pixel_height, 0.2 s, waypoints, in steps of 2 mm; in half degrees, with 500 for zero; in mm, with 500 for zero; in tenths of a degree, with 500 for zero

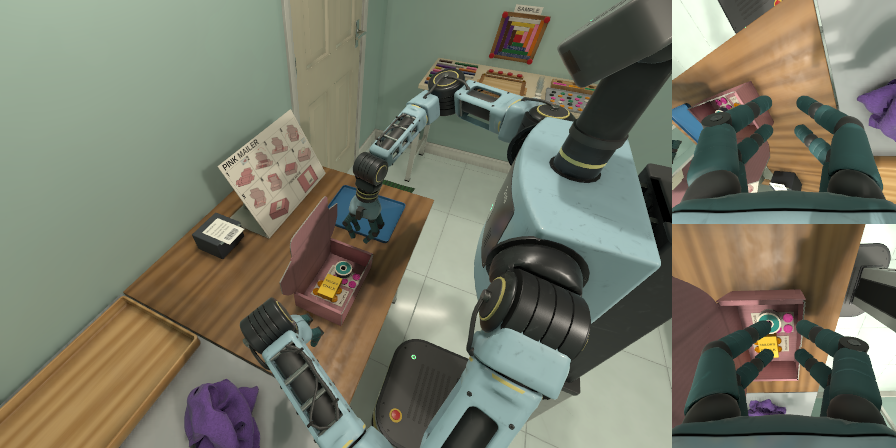R 80 709 639, -4 100 -9, 89 -1 -45, 25, tips 18 -21 130, 19 20 130, -19 20 130, -19 -20 130. L -74 702 306, 15 95 28, -74 30 -60, 25, tips 19 21 131, 19 -20 131, -19 -21 131, -19 20 131. Base. Camera 1636, 0 72 69, 100 0 0

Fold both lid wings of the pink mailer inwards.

R360220467495500503491t500503500i500496499m500495499r500505499 L297332469503532510501t500500500i500500500m500500500r500500500 B500500500
